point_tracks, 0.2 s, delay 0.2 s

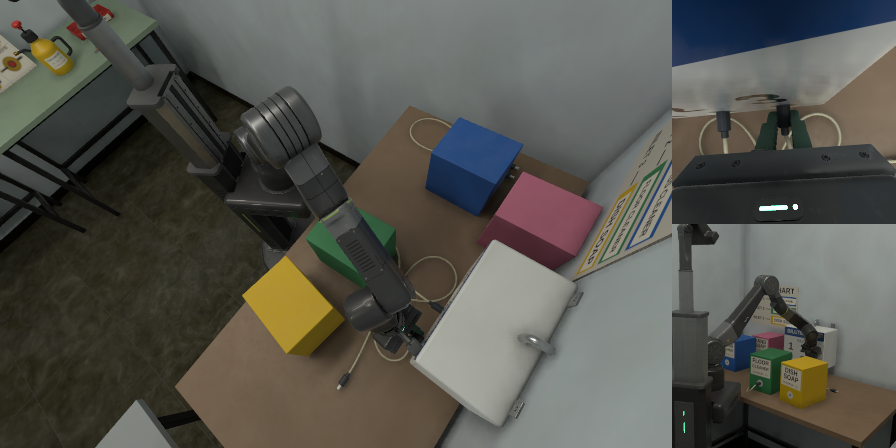R 195 274 764, 60 48 64, -58 81 -7, 16. Base. Camera 946, -17 -41 -90
0: (390.9, 321.2, 0.687)
1: (418.8, 328.6, 0.765)
2: (410.5, 341.1, 0.763)
base: (0.000, 0.000, 0.000)

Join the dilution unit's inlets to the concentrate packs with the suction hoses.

0: (390.5, 321.1, 0.687)
1: (420.0, 325.8, 0.766)
2: (408.3, 343.4, 0.763)
